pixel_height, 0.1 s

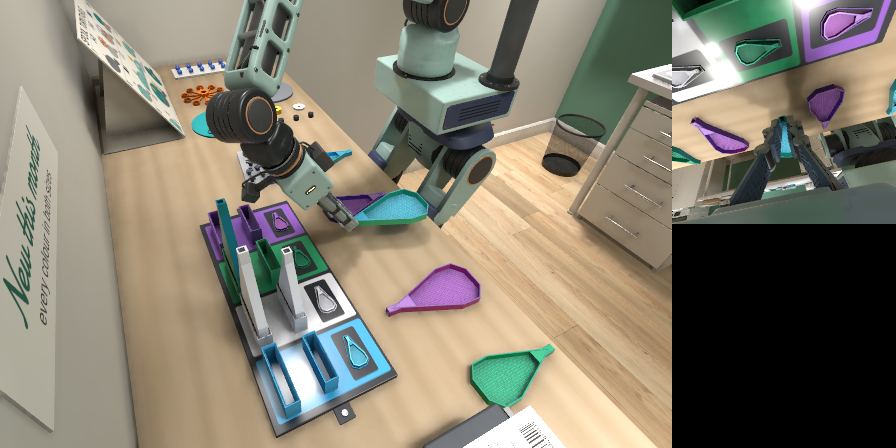R 31 473 521, 51 82 25, -44 0 90, 11. Base. Camera 543, 2 68 73, 100 -3 0

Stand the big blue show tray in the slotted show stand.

R345196128500500500489 B500500500
